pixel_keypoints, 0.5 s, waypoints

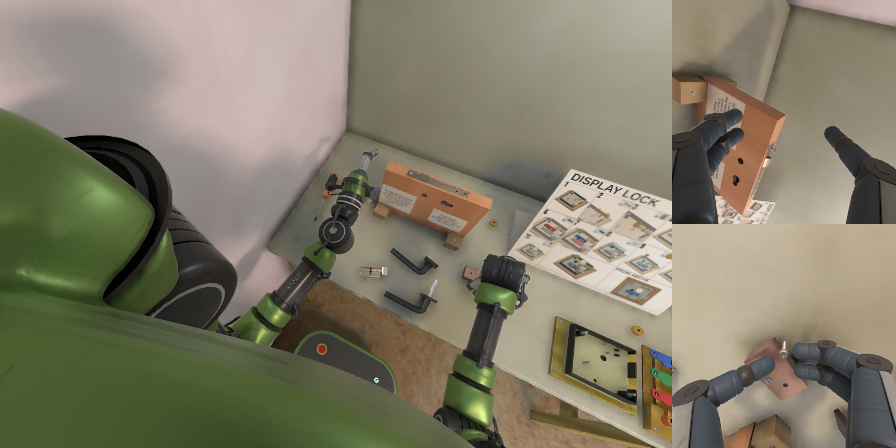R 431 178 818, 3 46 89, -84 49 -23, 17, tips 0 -17 129, 12 16 131, -12 17 131. L 102 -141 755, 45 -49 75, -3 -85 -53, 90, tips 0 54 146, 12 -53 147, -12 -52 147. Base. Camera 825, 0 -48 -88

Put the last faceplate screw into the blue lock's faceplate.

R662569506645585503638592506t500504500i500495500m500495500 L519449500537391497535451503t500500500i500500500m500499500 B500500500
